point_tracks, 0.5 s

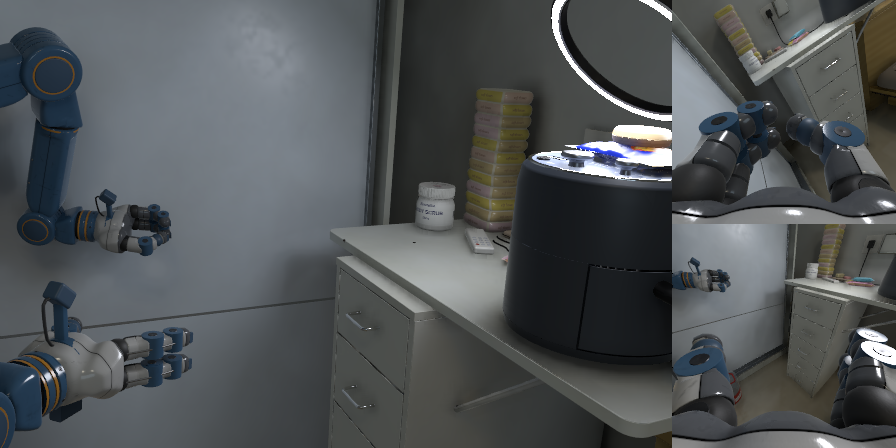R -239 129 740, 32 -16 93, 94 14 -30, 115, tips 0 -72 116, 15 70 117, -15 70 117. L -333 17 1267, 99 10 9, 1 64 -77, 6, tips 0 14 112, 15 -15 114, -15 -15 114. Camera 516, 5 -97 -25
0: (39.3, 380.8, 0.628)
1: (68.7, 328.8, 0.761)
2: (171.8, 351.8, 0.720)
3: (0.000, -0.072, 0.116)
4: (0.015, 0.070, 0.117)
5: (-0.015, 0.070, 0.117)
10: (94.4, 225.7, 1.256)
11: (157.9, 236.3, 1.257)
12: (160.6, 227.4, 1.277)
13: (0.000, 0.014, 0.112)
14: (0.015, -0.015, 0.114)
15: (-0.015, -0.015, 0.114)

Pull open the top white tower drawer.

0: (41.6, 422.8, 0.639)
1: (70.2, 364.3, 0.771)
2: (171.9, 389.0, 0.730)
10: (95.0, 248.2, 1.267)
11: (157.2, 261.2, 1.262)
12: (161.4, 247.1, 1.293)
13: (0.000, 0.022, 0.116)
14: (0.015, -0.021, 0.118)
15: (-0.015, -0.021, 0.118)
